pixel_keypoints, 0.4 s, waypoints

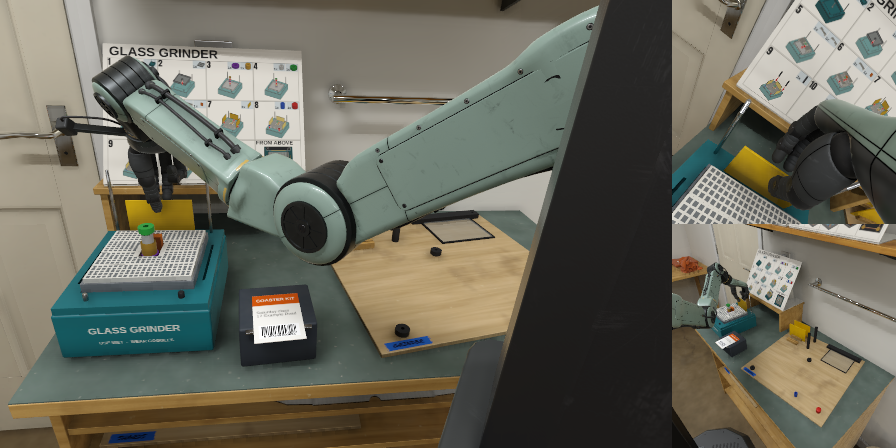R -333 -49 811, -6 86 50, -12 -51 85, 17, tips 19 38 149, 31 74 150, 9 74 150, -13 49 80. Base. Camera 509, 5 -90 -44

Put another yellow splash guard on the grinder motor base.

R326307458333414457337400465t500500500i500500500m500501500r500500500 B500500500
